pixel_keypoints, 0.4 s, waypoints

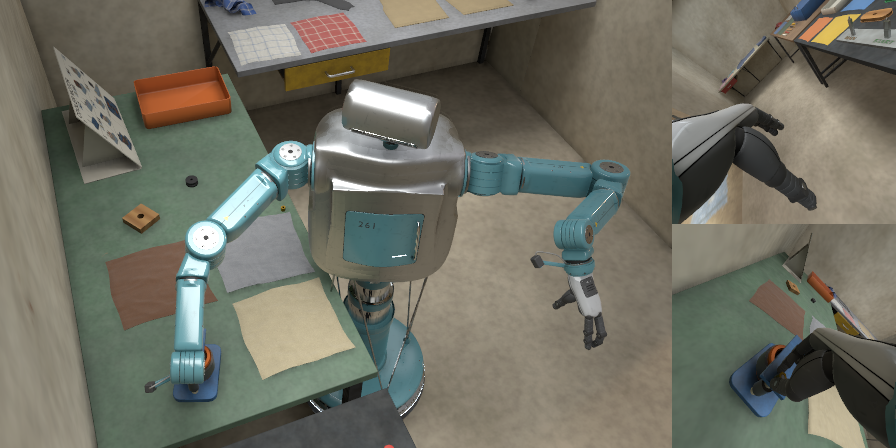R -354 357 1561, -4 68 73, -22 -72 66, 1, tips 16 37 123, 16 62 124, 7 45 63. L 544 230 1490, -3 68 73, -44 -67 60, 96, tips 15 12 123, 21 -106 124, 4 -106 125. Base. Camera 1512, 3 -68 -73

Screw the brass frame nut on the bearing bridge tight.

R346680500353724502353716499t499503499i500498499m500500500 L751601500 B500500500
